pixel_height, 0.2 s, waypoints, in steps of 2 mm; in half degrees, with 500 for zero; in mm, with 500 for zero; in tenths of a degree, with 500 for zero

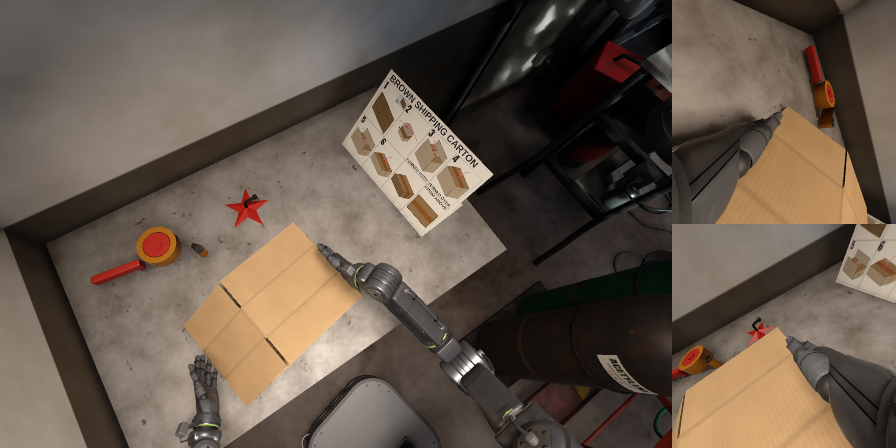R 23 912 196, -81 53 -26, -1 43 90, 23, tips 46 87 62, 23 120 81, 4 126 89, -14 120 83, -33 101 74. L -214 978 -23, 42 -3 91, 65 -69 -33, 25, tips 47 -87 63, 22 -121 82, 4 -129 86, -15 -121 83, -34 -101 73. Base. Camera 1821, 8 94 34, 100 -8 0

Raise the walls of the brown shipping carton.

R315270466499499500501t500500500i500500500m497503496r499493506l499495505 L224358421502502494499t500500500i501500499m500500500r492505504l491503501 B500500500
